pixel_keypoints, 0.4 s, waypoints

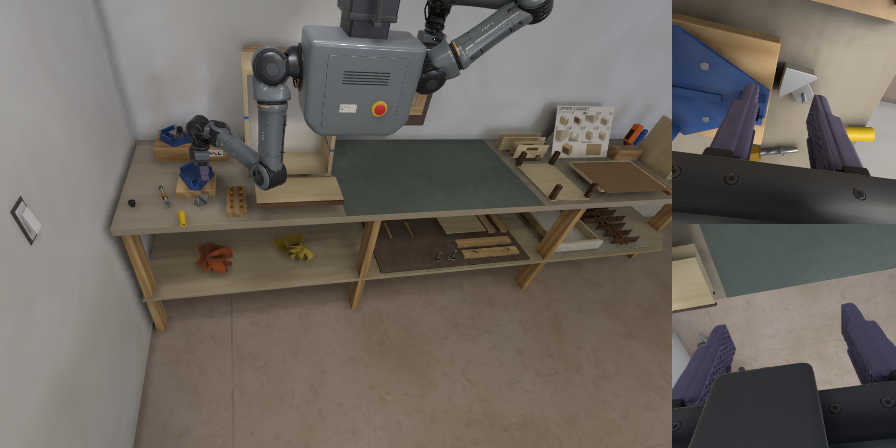R 332 -597 1400, -12 73 67, 97 -6 24, 94. L -529 -204 1487, -12 73 67, 24 68 -69, 43. Base. Camera 1043, 12 -73 -67

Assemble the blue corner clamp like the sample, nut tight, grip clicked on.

R595215500 L358407501365450505358438498
